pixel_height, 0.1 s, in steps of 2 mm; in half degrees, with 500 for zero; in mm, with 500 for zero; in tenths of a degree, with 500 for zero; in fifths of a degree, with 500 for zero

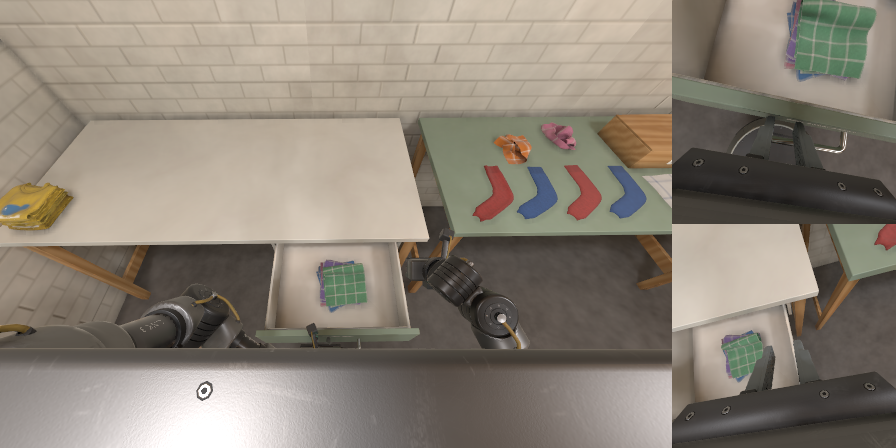R 226 633 285, 0 83 56, 100 0 0, 27. L -43 848 113, 0 88 48, 100 0 0, 26. Base. Head 0 57. Camera 1594, 0 84 54, 100 0 0

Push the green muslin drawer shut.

R417261480500500500500 L321335373502500500499 B500500500
